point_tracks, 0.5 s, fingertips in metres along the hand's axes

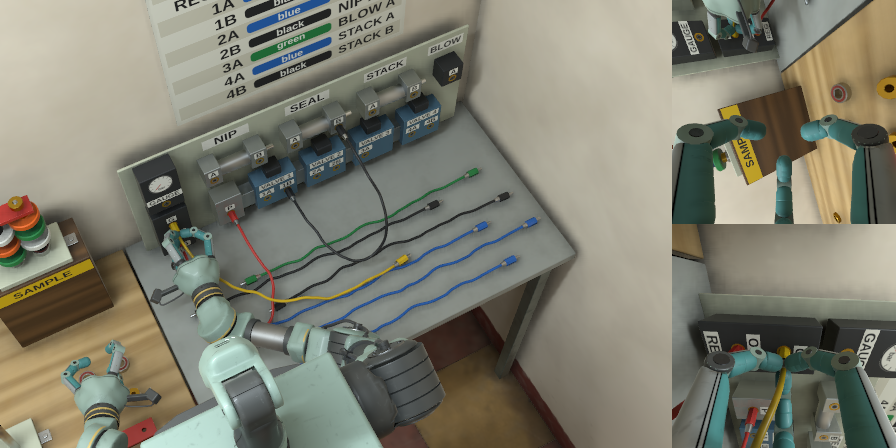R -324 19 1891, -45 -75 48, 40 -65 -65, 6, tips 0 -11 133, 9 5 133, -11 5 133. L -438 251 1738, -20 -54 82, 43 70 57, 42, tips 0 28 132, 26 -15 133, -25 -14 133. Base. Camera 1761, -1 -51 -86
0: (198.3, 278.6, 1.833)
1: (174.2, 236.5, 1.899)
2: (177.8, 228.5, 1.883)
3 thumb: (0.000, -0.011, 0.133)
4 index: (0.009, 0.005, 0.133)
5 middle: (-0.011, 0.005, 0.133)
10: (101.1, 401.7, 1.640)
11: (110.9, 367.1, 1.756)
12: (92.1, 346.7, 1.721)
13 thumb: (0.000, 0.028, 0.132)
14 index: (0.026, -0.015, 0.133)
15 middle: (-0.025, -0.014, 0.133)
base: (0.000, 0.000, 0.000)

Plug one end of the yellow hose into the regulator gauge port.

0: (198.9, 279.0, 1.834)
1: (172.2, 242.4, 1.911)
2: (180.9, 223.3, 1.872)
3 thumb: (0.000, -0.030, 0.134)
4 index: (0.026, 0.015, 0.133)
5 middle: (-0.026, 0.015, 0.132)
10: (101.2, 401.9, 1.640)
11: (110.9, 367.2, 1.756)
12: (92.2, 346.8, 1.720)
13 thumb: (0.000, 0.029, 0.132)
14 index: (0.025, -0.015, 0.133)
15 middle: (-0.025, -0.014, 0.132)
